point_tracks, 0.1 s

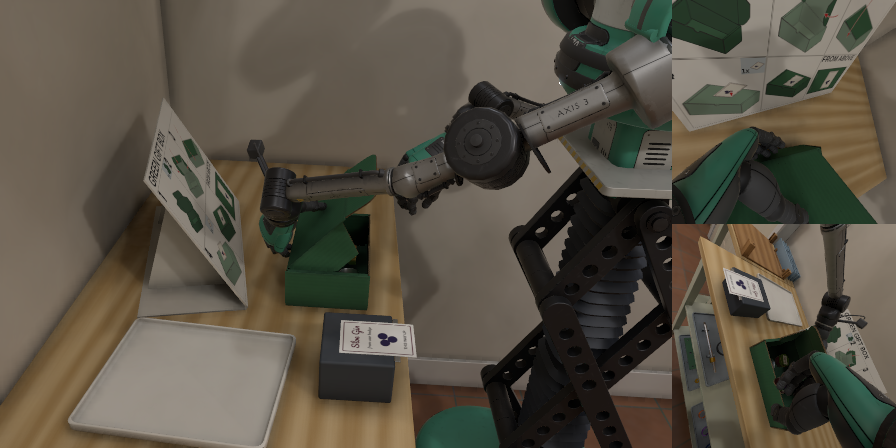R 154 -36 1116, -17 71 68, -85 25 -47, 20, tips 15 29 124, 21 64 126, 4 64 126, -12 65 121, -28 67 109. L -67 -6 1152, 54 1 84, 72 -52 -46, 89, tips 15 5 124, 21 -99 126, 4 -99 126, -13 -99 122, -28 -99 105. Base. Camera 671, 4 -87 -49
0: (436.4, 152.4, 1.034)
1: (426.5, 201.1, 1.125)
2: (409.7, 206.1, 1.106)
3: (0.015, 0.029, 0.124)
4: (0.021, 0.064, 0.126)
5: (0.004, 0.064, 0.126)
6: (-0.012, 0.065, 0.121)
7: (-0.028, 0.067, 0.109)
10: (259.7, 219.2, 1.051)
11: (320.4, 204.9, 1.127)
12: (280.6, 234.6, 1.177)
13: (0.015, 0.005, 0.124)
14: (0.021, -0.099, 0.126)
15: (0.004, -0.099, 0.126)
16: (-0.013, -0.099, 0.122)
17: (-0.028, -0.099, 0.105)
base: (0.000, 0.000, 0.000)

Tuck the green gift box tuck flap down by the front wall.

0: (424.7, 137.0, 1.013)
1: (425.5, 192.1, 1.095)
2: (405.3, 195.4, 1.084)
10: (259.7, 219.6, 1.051)
11: (320.3, 205.2, 1.127)
12: (280.5, 234.9, 1.177)
13: (0.015, 0.006, 0.124)
15: (0.004, -0.098, 0.126)
16: (-0.012, -0.099, 0.122)
